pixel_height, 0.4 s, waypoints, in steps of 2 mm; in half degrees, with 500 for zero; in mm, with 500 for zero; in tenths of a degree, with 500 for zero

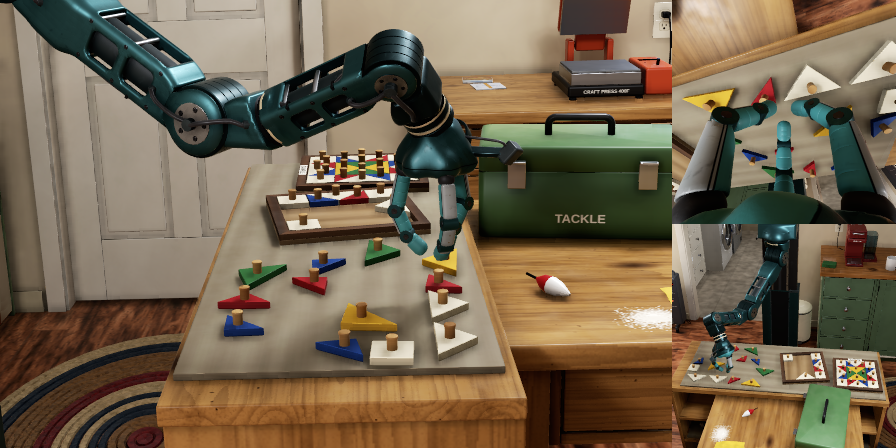R 110 427 1324, 0 100 1, -73 0 -69, 21, tips 0 -19 152, 16 9 152, -16 9 152. Base. Camera 1407, -1 29 96, 100 3 0

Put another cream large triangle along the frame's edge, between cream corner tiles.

R442259487500510499499t500500500i500500500m500500500 B500500500
